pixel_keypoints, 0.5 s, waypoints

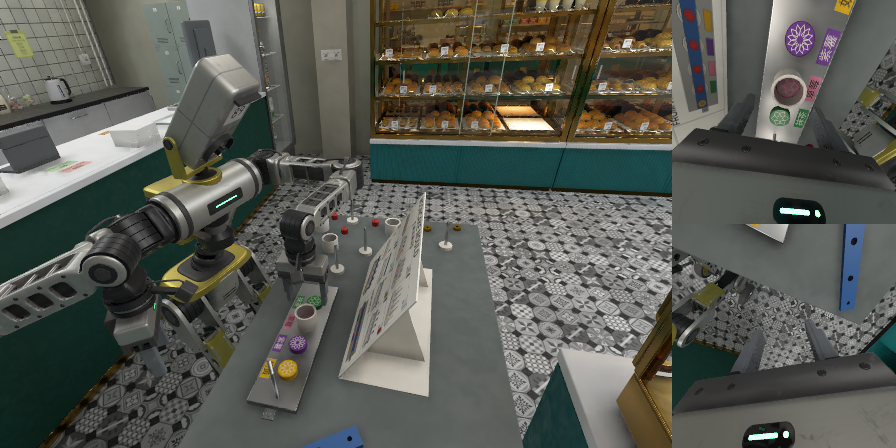R -311 229 594, 6 85 52, 36 47 -81, 57. L -71 181 829, 6 86 52, -97 -8 23, 77. Base. Camera 1529, -6 -85 -52

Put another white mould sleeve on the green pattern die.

R300618500 L493464554479523551514528551 B500500500
